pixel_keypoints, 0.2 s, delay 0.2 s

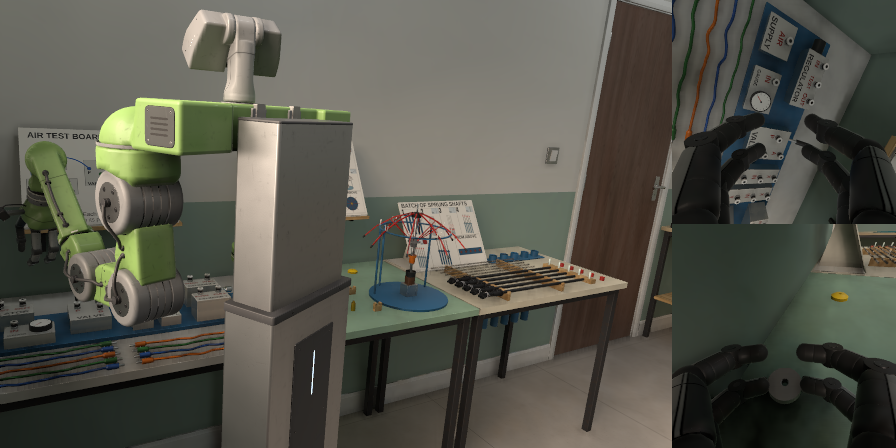R -177 161 1997, 57 26 78, 76 19 -62, 25, tips 18 -22 129, 18 19 128, -18 23 130, -18 -23 130. L -724 69 1254, -35 83 43, -68 -55 49, 40, tips 18 28 147, 18 -28 146, -18 -28 147, -18 28 146. Base. Camera 639, 7 -97 -22

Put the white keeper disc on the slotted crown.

R423552480439559482449564479i500500500m500496498r500504499 L205479500t500500500i500500500m500500500r500500500 B500500500
